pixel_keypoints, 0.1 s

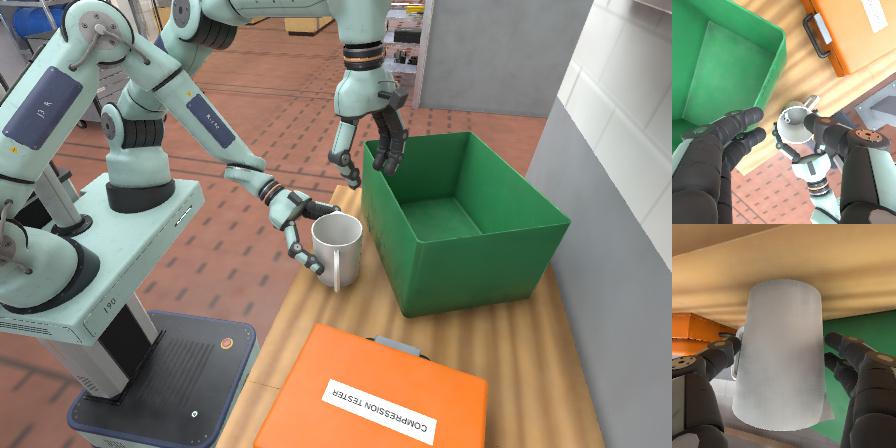R -6 55 808, 75 66 -6, 53 -55 65, 111, tips 0 -69 177, 15 65 178, -15 65 178. L 61 -98 633, 11 80 59, -76 45 -47, 51, tips 0 38 176, 15 -36 178, -15 -36 178. Camera 627, -1 -77 -63

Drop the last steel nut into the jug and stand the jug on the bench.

R457482499478560497511508503t500500500i500502500m500502500 L529319500517430498547406502t500500500i500500500m500500500
